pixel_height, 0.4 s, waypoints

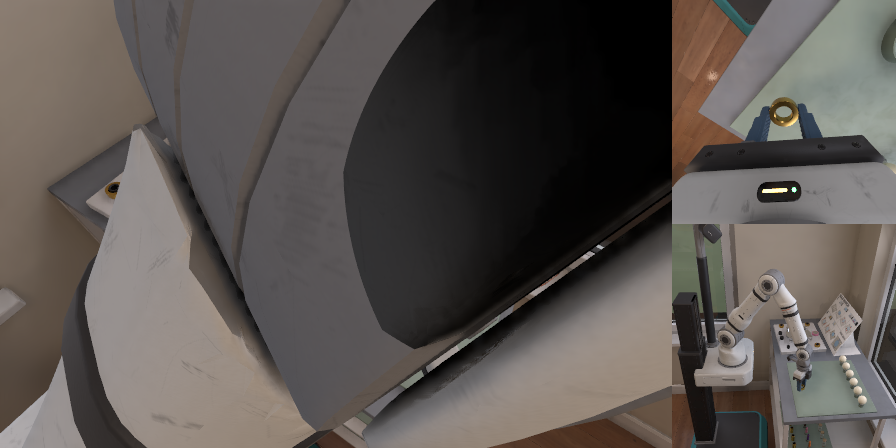R 178 590 150, 1 100 0, -29 0 96, 39. Base. Camera 671, 7 82 56, 100 -8 0

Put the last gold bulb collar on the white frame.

R334303087500501501462 B500500500
